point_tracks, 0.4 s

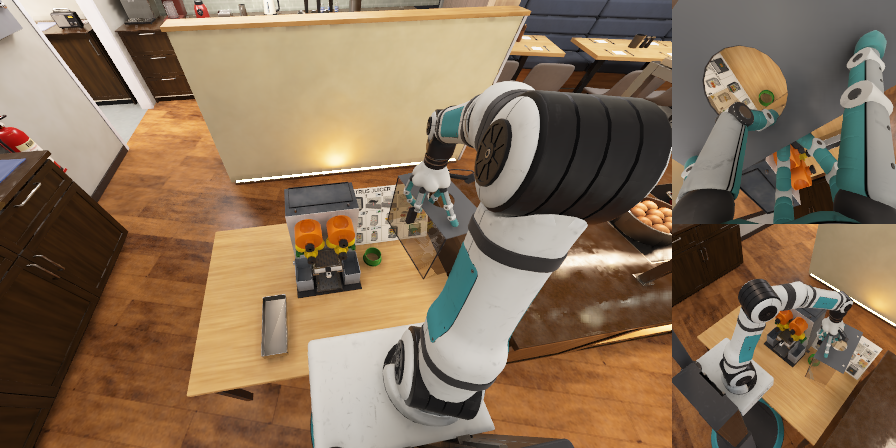R 266 -62 769, 5 65 76, -95 27 -16, 31, tips 0 -24 146, 106 -35 135, 13 19 146, -14 19 146, -111 -36 131. Base. Head -9 52. Camera 1113, 0 -62 -78
0: (431.4, 171.2, 0.678)
1: (429.4, 200.7, 0.774)
2: (414.5, 204.9, 0.765)
3: (0.000, -0.024, 0.146)
4: (0.106, -0.035, 0.135)
5: (0.013, 0.019, 0.146)
6: (-0.014, 0.019, 0.146)
7: (-0.111, -0.036, 0.131)
base: (0.000, 0.000, 0.000)
head: (-0.150, 0.900)

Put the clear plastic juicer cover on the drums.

0: (413.6, 186.1, 0.664)
1: (413.0, 215.6, 0.755)
2: (404.2, 221.1, 0.743)
3: (0.000, 0.000, 0.131)
4: (0.100, -0.033, 0.140)
5: (0.004, -0.001, 0.135)
6: (-0.004, 0.001, 0.135)
7: (-0.105, -0.034, 0.136)
